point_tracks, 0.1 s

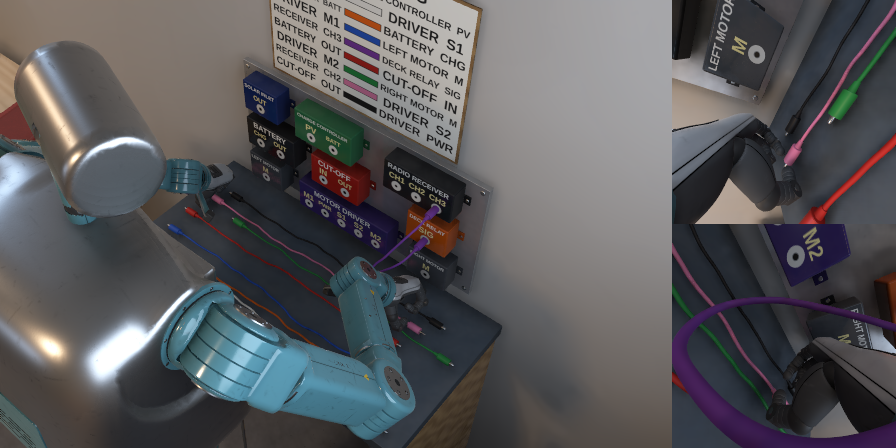R 149 189 1576, 30 78 54, 65 -59 49, 10, tips 17 29 106, 18 64 107, 7 43 74. L -279 -63 1810, -27 42 86, -64 59 -49, 10, tips 17 -29 106, 17 -65 108, 7 -43 75. Base. Camera 1308, 0 -67 -74
0: (395.0, 273.6, 1.511)
1: (406.5, 324.1, 1.569)
2: (415.5, 314.4, 1.583)
3: (0.017, 0.029, 0.106)
4: (0.018, 0.064, 0.107)
5: (0.007, 0.043, 0.074)
10: (219.2, 169.3, 1.707)
11: (206.6, 198.7, 1.803)
12: (216.1, 191.1, 1.818)
13: (0.017, -0.029, 0.106)
14: (0.017, -0.065, 0.108)
15: (0.007, -0.043, 0.075)
base: (0.000, 0.000, 0.000)

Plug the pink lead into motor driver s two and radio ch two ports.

0: (394.8, 275.5, 1.516)
1: (406.2, 325.9, 1.574)
2: (415.2, 316.2, 1.588)
3: (0.018, 0.029, 0.107)
4: (0.018, 0.065, 0.107)
5: (0.007, 0.044, 0.074)
10: (222.4, 172.0, 1.704)
11: (209.6, 201.3, 1.800)
12: (219.1, 193.7, 1.815)
13: (0.017, -0.028, 0.107)
15: (0.007, -0.043, 0.074)
